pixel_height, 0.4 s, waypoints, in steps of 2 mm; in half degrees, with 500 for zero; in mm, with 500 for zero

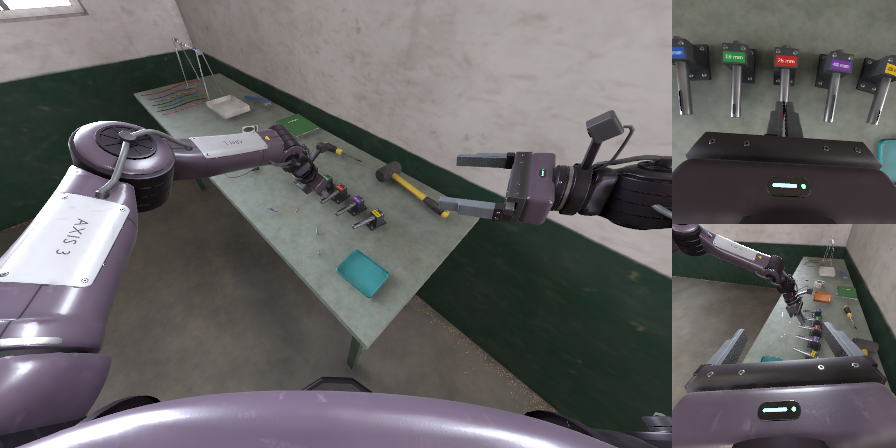R 207 247 307, -81 29 50, 50 -9 86, 110. L -43 521 578, 35 88 31, 67 0 -74, 4. Camera 1456, 0 76 64, 100 0 0

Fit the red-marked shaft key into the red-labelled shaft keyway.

R455179604500500500500 L324193465500500500496
